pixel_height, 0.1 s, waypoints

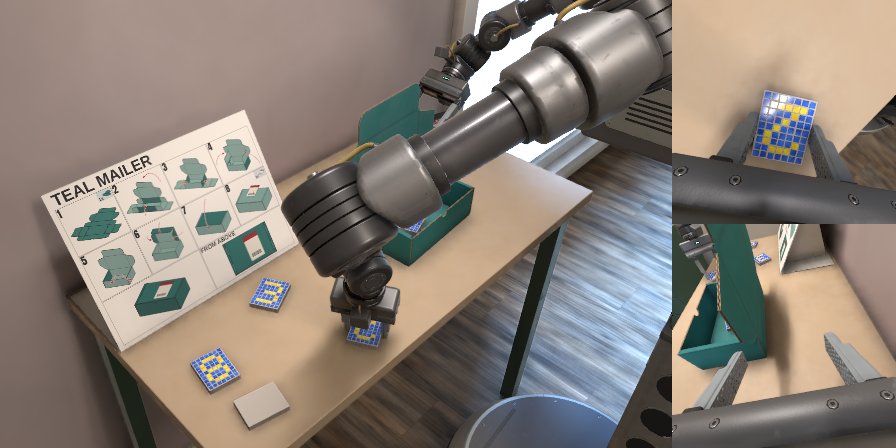R 207 736 1321, -59 50 -64, -75 -4 66, 89. L 59 859 777, 7 96 25, 96 0 -28, 57. Camera 875, 0 62 78, 100 0 0

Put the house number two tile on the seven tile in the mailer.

R421117140 L366310046500500500490
